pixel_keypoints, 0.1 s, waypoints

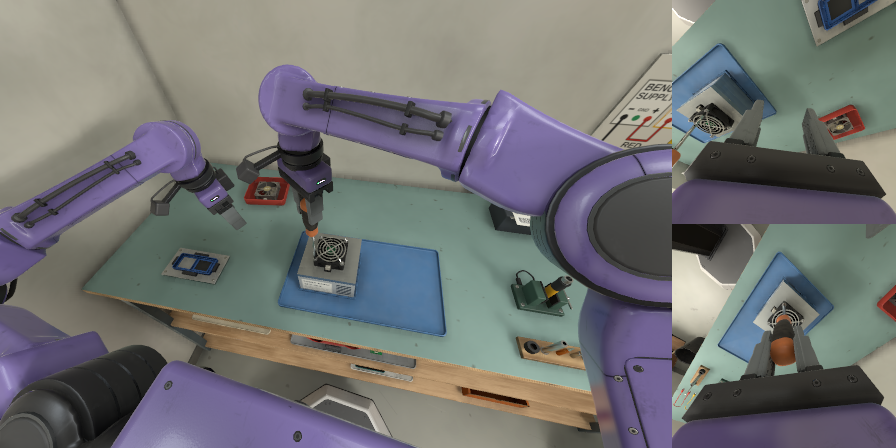R -53 -25 479, 1 64 76, -64 -58 50, 29. L -248 -21 580, 16 53 83, -63 -59 49, 56. Base. Head 16 50. Camera 643, 0 -64 -77

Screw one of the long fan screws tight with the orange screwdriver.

R466406504475491504470471502 L366435501 B500500500 E498500
